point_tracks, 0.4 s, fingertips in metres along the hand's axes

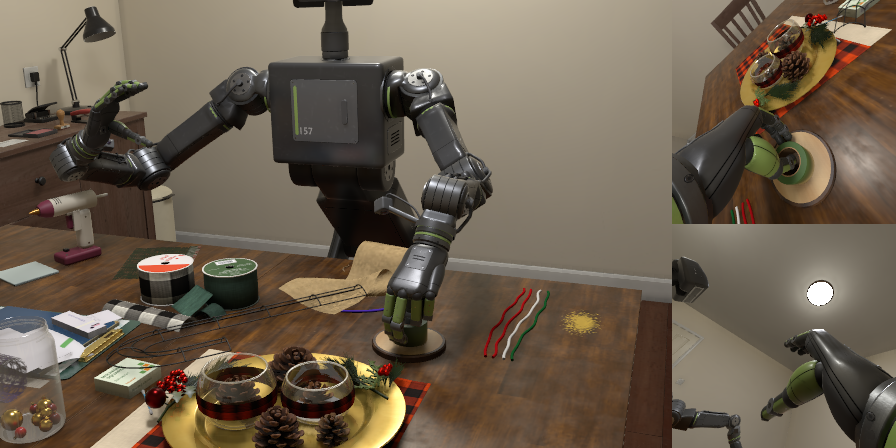R -389 -220 1649, 93 7 -37, -4 -95 -30, 96, tips 15 -12 123, 21 106 124, 4 106 125, -13 107 122, -28 104 102. L 107 168 1290, -3 94 33, 48 -28 83, 22, tips 15 -28 124, 24 -65 125, 6 -65 125, -10 -40 63, -22 -40 58. Camera 580, -3 -96 -29
0: (94.7, 112.9, 1.694)
1: (146.2, 142.4, 1.667)
2: (139.8, 85.6, 1.632)
3 thumb: (0.015, -0.012, 0.123)
4 index: (0.021, 0.106, 0.124)
5 middle: (0.004, 0.106, 0.125)
6 ring: (-0.013, 0.107, 0.122)
7 little: (-0.028, 0.104, 0.102)
10: (406.8, 258.8, 1.250)
11: (407.9, 323.9, 1.308)
12: (396.9, 334.3, 1.272)
13 thumb: (0.015, -0.028, 0.124)
14 index: (0.024, -0.065, 0.125)
15 middle: (0.006, -0.065, 0.125)
16 ring: (-0.010, -0.040, 0.063)
17 little: (-0.022, -0.040, 0.058)

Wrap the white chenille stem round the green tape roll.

0: (94.6, 113.0, 1.694)
1: (146.2, 142.5, 1.666)
2: (139.7, 85.7, 1.632)
10: (406.6, 240.5, 1.244)
11: (407.7, 306.8, 1.301)
12: (396.8, 316.6, 1.266)
13 thumb: (0.016, -0.029, 0.124)
16 ring: (-0.010, -0.040, 0.065)
17 little: (-0.021, -0.039, 0.060)
